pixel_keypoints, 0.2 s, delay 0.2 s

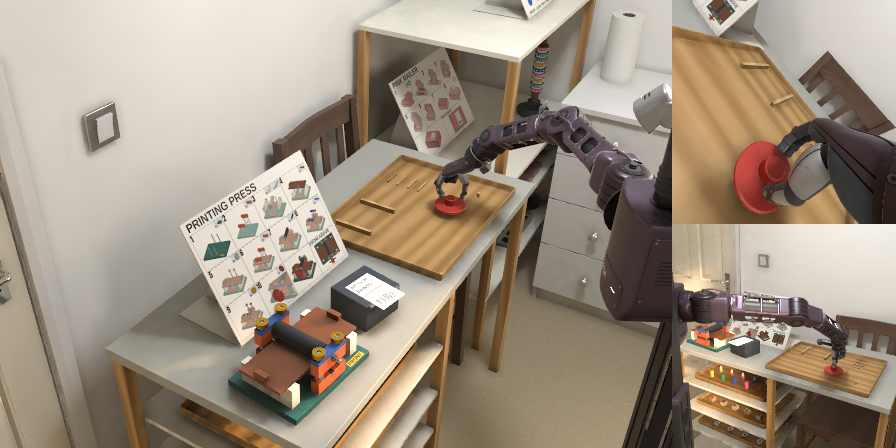R 321 -83 2116, 1 83 55, -95 -16 26, 43, tips 12 11 104, 20 67 105, 6 67 105, -8 34 55, -18 33 50. Base. Camera 1153, 0 -84 -55

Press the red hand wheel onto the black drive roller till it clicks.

R616404504622463505604459504t501506500i500495500m500495500r500500499l501500499 B500500500
